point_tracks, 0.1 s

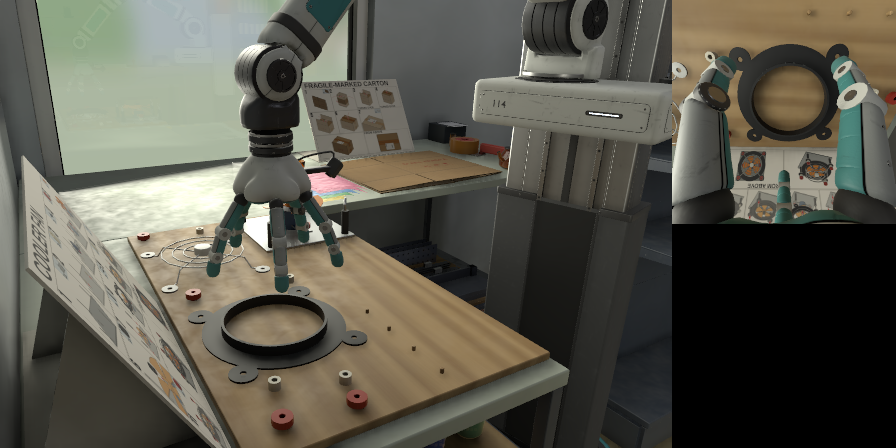R -88 44 767, -1 94 34, -41 30 -86, 158, tips 0 -90 147, 86 -28 147, 53 73 147, -53 73 147, -85 -28 147. Base. Camera 1243, 1 -94 -33
0: (270.9, 172.6, 0.727)
1: (302.2, 233.9, 0.844)
2: (238.9, 278.2, 0.691)
3: (0.000, -0.090, 0.147)
4: (0.086, -0.028, 0.147)
5: (0.053, 0.073, 0.147)
6: (-0.053, 0.073, 0.147)
7: (-0.085, -0.028, 0.147)
base: (0.000, 0.000, 0.000)

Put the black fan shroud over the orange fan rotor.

0: (270.2, 181.6, 0.717)
1: (300.0, 242.3, 0.835)
2: (238.5, 289.2, 0.680)
4: (0.085, -0.028, 0.147)
